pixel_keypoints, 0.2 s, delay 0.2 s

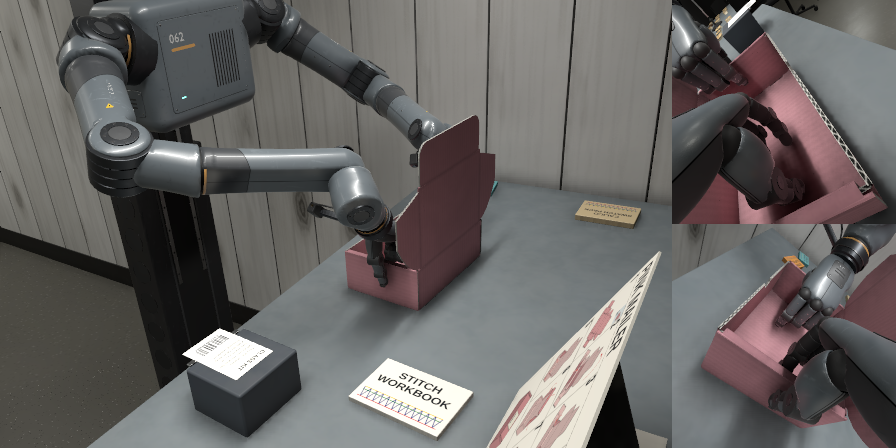R 95 89 1133, 7 89 44, 61 -39 69, 3, tips 15 28 124, 24 48 121, 6 47 62, -14 42 57. L 176 57 1269, 8 90 44, 58 -40 71, 26, tips 16 -15 123, 26 -71 123, 6 -44 73, -13 -41 65. Base. Camera 627, -8 -90 -43

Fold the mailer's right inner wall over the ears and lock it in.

R550481494548575494556565497t500499500i500500500m500501500r500499500 L584471507591542509579558505t501498500i500495501m500500500r500500500 B500500500
